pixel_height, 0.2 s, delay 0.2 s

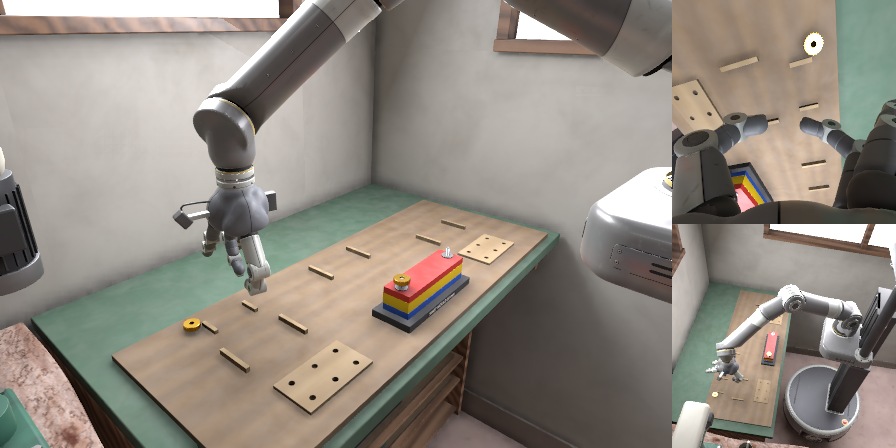R -158 408 688, 1 100 0, -51 1 86, 39, tips 0 -32 158, 30 124 157, 0 30 160, -30 123 158. Base. Camera 516, 0 40 92, 100 0 0

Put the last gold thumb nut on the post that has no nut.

R196293084500500501501t500500500i500500500m500500500r500503498 B500500500
